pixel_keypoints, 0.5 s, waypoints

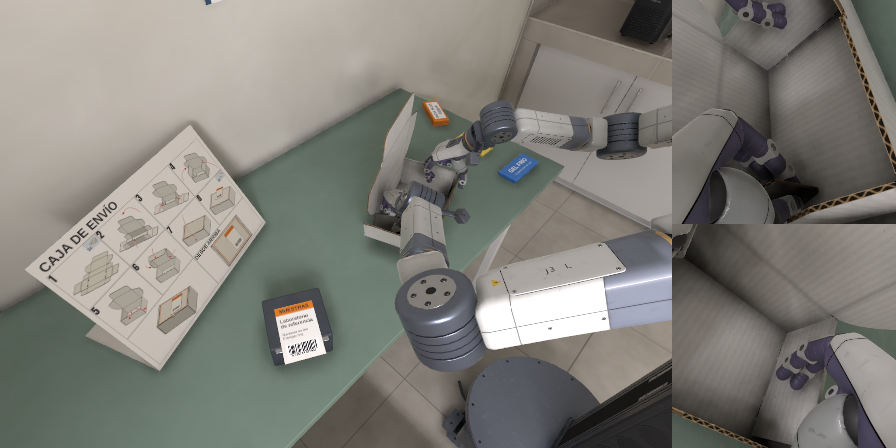R 289 -116 1033, 17 64 75, -84 -30 45, 67, tips 15 6 124, 24 88 125, 6 87 124, -10 40 66, -21 39 59. L 148 4 977, -22 62 76, -11 75 -65, 0, tips 14 -36 123, 21 -48 123, 5 -48 122, -10 -43 54, -22 -42 50. Base. Camera 764, 0 -66 -75

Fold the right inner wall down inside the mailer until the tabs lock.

R605380507621440505587426508t500500500i500498500m499500501r500500500l500500499 L571468520556520517556511517t506466483i499512494m499514492r500500502l501500500 B500500500
